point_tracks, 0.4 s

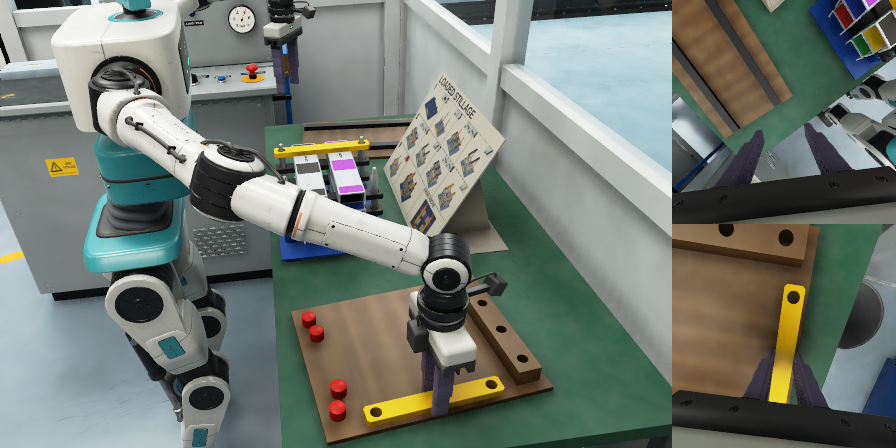R 152 267 856, 4 84 54, 24 52 -82, 29. L -131 -383 1517, 3 84 55, -38 52 -76, 68. Base. Camera 1539, -4 -84 -55
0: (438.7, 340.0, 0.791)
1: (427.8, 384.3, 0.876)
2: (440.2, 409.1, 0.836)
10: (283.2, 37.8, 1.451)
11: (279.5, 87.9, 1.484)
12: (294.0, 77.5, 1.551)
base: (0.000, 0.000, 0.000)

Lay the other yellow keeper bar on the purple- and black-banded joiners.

0: (440.2, 322.8, 0.773)
1: (432.6, 376.5, 0.847)
2: (438.0, 387.1, 0.829)
